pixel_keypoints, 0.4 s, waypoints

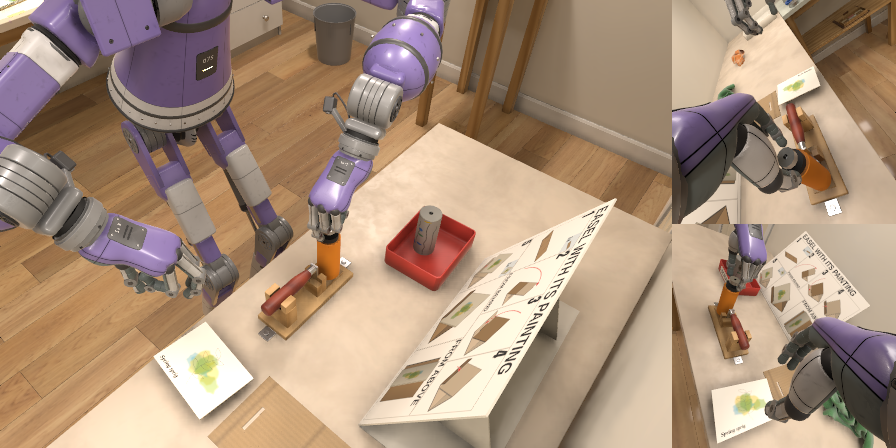R -232 83 707, -2 68 73, 100 0 2, 51, tips 15 14 124, 24 80 125, 7 80 125, -10 40 66. L -12 2 888, -1 67 74, 54 -62 57, 23, tips 15 -21 124, 15 -73 126, 7 -44 69, -10 -42 61. Base. Camera 803, 2 -68 -74

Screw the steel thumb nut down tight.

R306500500304590500353590500t500500500r500500499 L492422501490485505493516496t500500500i500500500m500500505r501501504
